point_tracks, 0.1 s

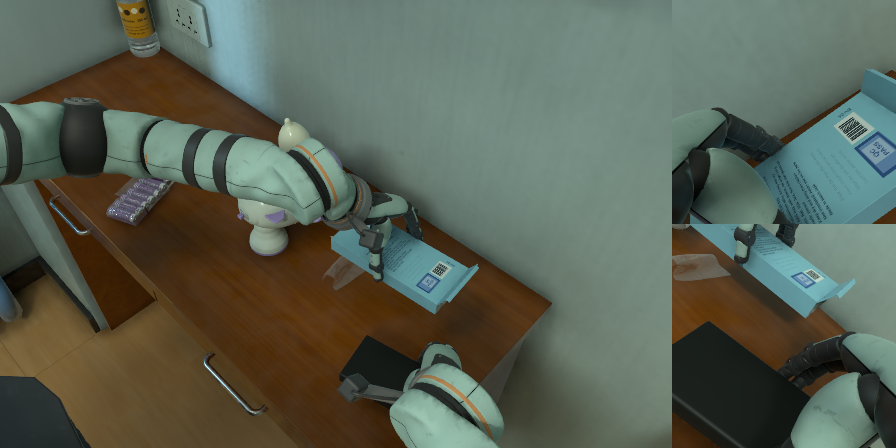R 90 190 687, -22 55 80, 52 -63 58, 60, tips 13 4 104, 20 77 105, 6 76 105. L 80 39 776, 21 77 60, -65 57 -50, 69, tips 13 2 105, 17 -82 106, 4 -79 105. Base. Camera 678, -1 -68 -73
0: (452.9, 348.1, 0.590)
1: (397.3, 416.8, 0.663)
2: (428.0, 361.6, 0.710)
3: (0.013, 0.004, 0.104)
4: (0.020, 0.077, 0.105)
5: (0.006, 0.076, 0.105)
10: (380.5, 177.7, 0.704)
11: (375.0, 274.2, 0.753)
12: (416.0, 233.2, 0.799)
13: (0.013, 0.002, 0.105)
14: (0.017, -0.082, 0.106)
15: (0.004, -0.079, 0.105)
base: (0.000, 0.000, 0.000)

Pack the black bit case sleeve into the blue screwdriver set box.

0: (445.4, 354.9, 0.604)
1: (394.9, 416.1, 0.682)
2: (419.8, 371.5, 0.719)
3: (0.014, 0.018, 0.104)
4: (0.020, 0.072, 0.106)
5: (0.005, 0.068, 0.104)
10: (341.2, 191.7, 0.688)
11: (342.9, 286.1, 0.740)
12: (377.4, 249.8, 0.780)
13: (0.012, -0.011, 0.106)
14: (0.018, -0.077, 0.108)
15: (0.003, -0.071, 0.105)
